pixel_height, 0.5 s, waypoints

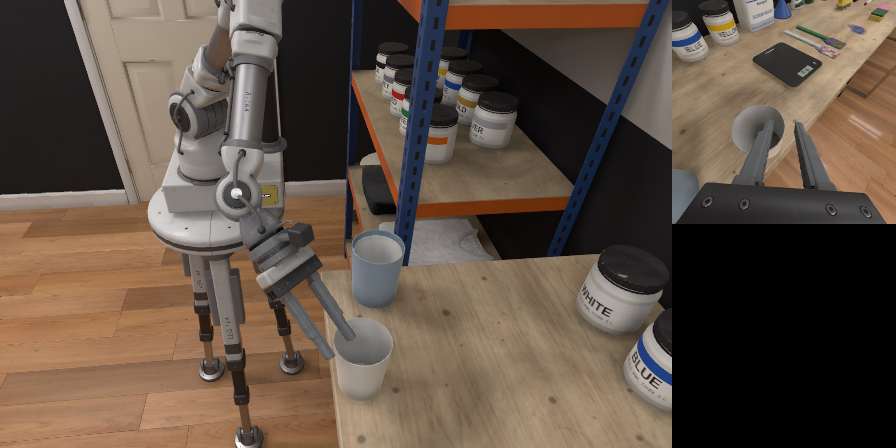R 9 520 399, 57 65 -50, -70 7 -71, 30. Camera 651, 1 61 79, 100 -2 0

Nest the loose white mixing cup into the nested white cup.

R341353110500500500500
